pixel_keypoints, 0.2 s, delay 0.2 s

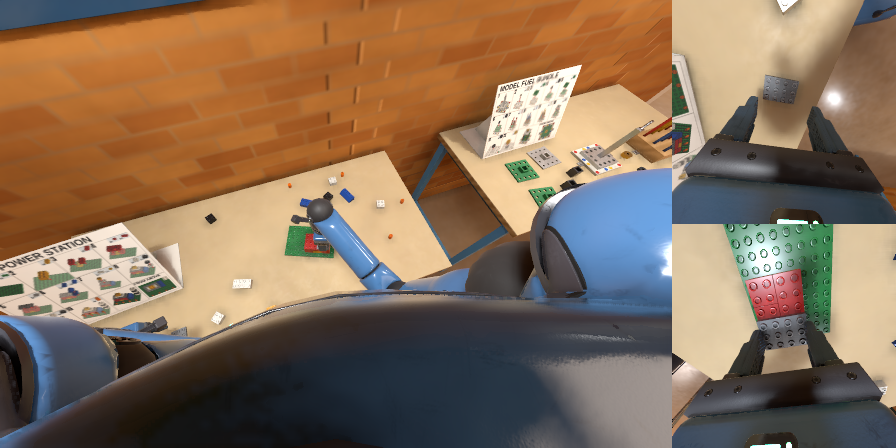R -46 60 835, 0 43 90, 6 -90 43, 57. L -518 352 665, 0 43 90, 39 83 -40, 70. Base. Camera 1583, 0 -44 -90

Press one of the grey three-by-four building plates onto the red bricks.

R485506522486538522488514516 L292677502327698501325651502 B500500500
